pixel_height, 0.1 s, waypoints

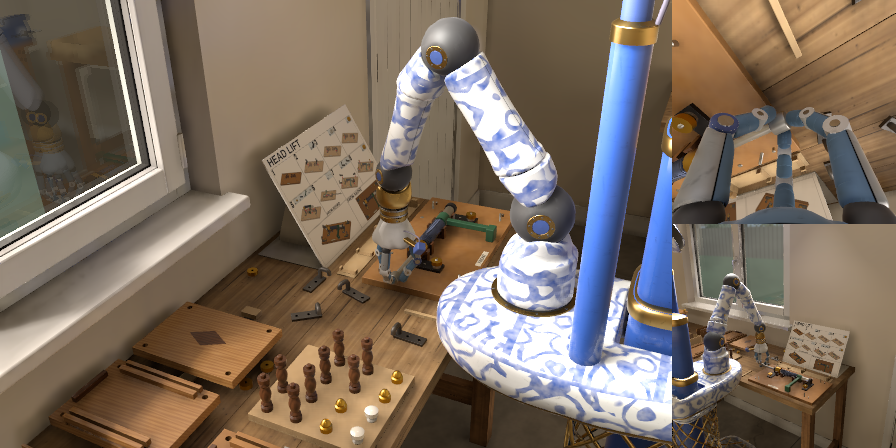R 88 842 1306, -1 100 0, -100 -1 -3, 18, tips 0 -19 146, 9 6 143, -17 11 146. Base. Camera 893, -2 47 88, 100 5 0

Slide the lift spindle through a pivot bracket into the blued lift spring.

R393276051500500500486t500508496i497498498m508489494 B500500500
